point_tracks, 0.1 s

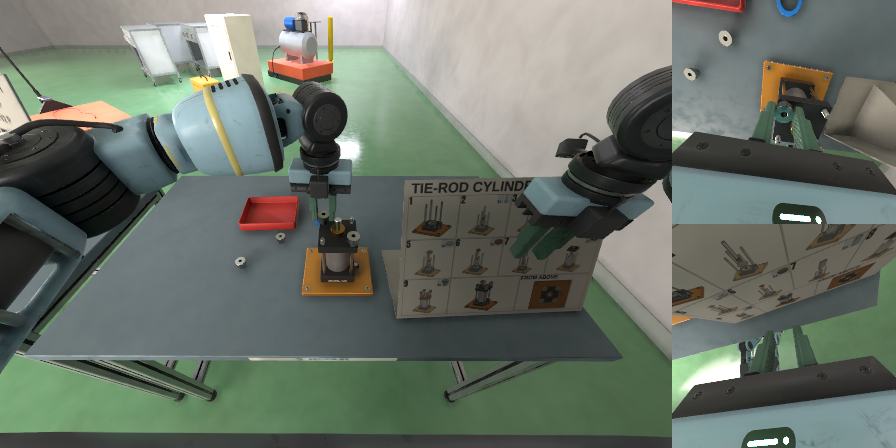R 311 41 358, -1 70 71, 100 6 -4, 26. L -27 -22 486, 0 71 71, 100 5 -5, 25. Base. Head 0 45. Camera 502, 0 -71 -71
0: (590.7, 187.7, 0.273)
1: (514.6, 248.1, 0.359)
2: (544.1, 249.8, 0.357)
10: (320.0, 163.4, 0.401)
11: (332.9, 213.4, 0.485)
12: (312.2, 212.5, 0.487)
base: (0.000, 0.000, 0.000)
head: (0.005, 0.786)

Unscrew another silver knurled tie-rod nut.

0: (591.3, 187.7, 0.273)
1: (514.9, 248.1, 0.359)
2: (544.5, 249.8, 0.357)
10: (320.0, 162.9, 0.400)
11: (331.2, 213.3, 0.483)
12: (313.9, 212.0, 0.486)
